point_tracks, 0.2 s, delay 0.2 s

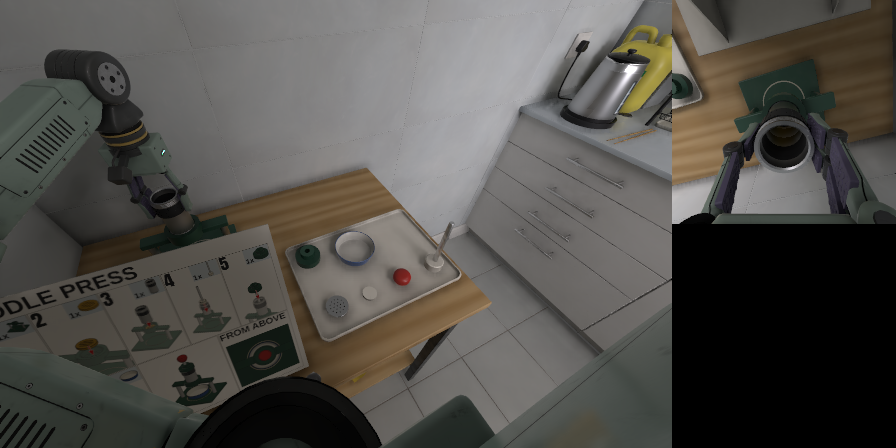R -353 -41 559, 0 69 73, -99 11 -10, 58. Base. Head -26 47. Camera 576, 0 -69 -73
0: (137.0, 153.5, 0.472)
1: (187.1, 201.6, 0.563)
2: (148.4, 205.2, 0.555)
base: (0.000, 0.000, 0.000)
head: (-0.462, 0.816)

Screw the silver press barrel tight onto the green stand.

0: (136.9, 153.4, 0.472)
1: (190.3, 198.9, 0.568)
2: (144.6, 207.8, 0.549)
head: (-0.459, 0.815)
